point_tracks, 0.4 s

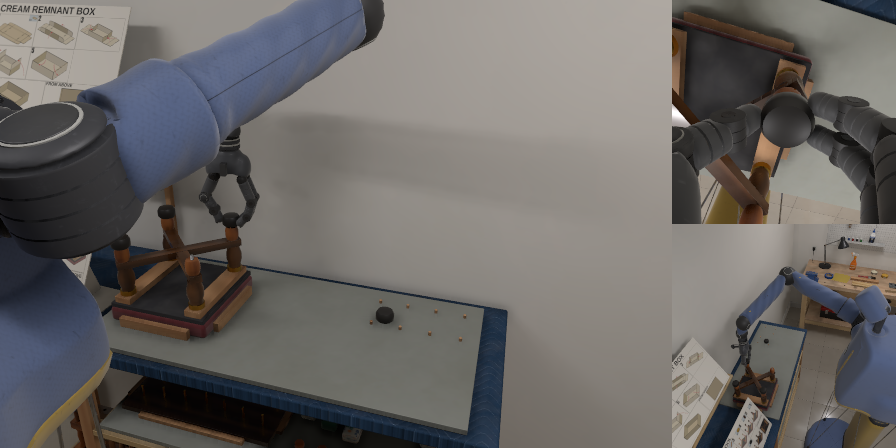R -269 -20 1406, -4 92 40, 99 8 -7, 36, tips 0 -29 176, 15 29 178, -15 30 178. Base. Camera 801, 1 -91 -41
0: (227.5, 169.9, 1.358)
1: (218.4, 214.1, 1.408)
2: (240.0, 215.8, 1.404)
3: (0.000, -0.029, 0.176)
4: (0.015, 0.029, 0.178)
5: (-0.015, 0.030, 0.178)
base: (0.000, 0.000, 0.000)

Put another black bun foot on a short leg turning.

0: (227.7, 170.0, 1.358)
1: (225.5, 212.4, 1.421)
2: (233.4, 217.7, 1.393)
3: (0.000, -0.014, 0.171)
4: (0.015, 0.017, 0.175)
5: (-0.015, 0.017, 0.175)
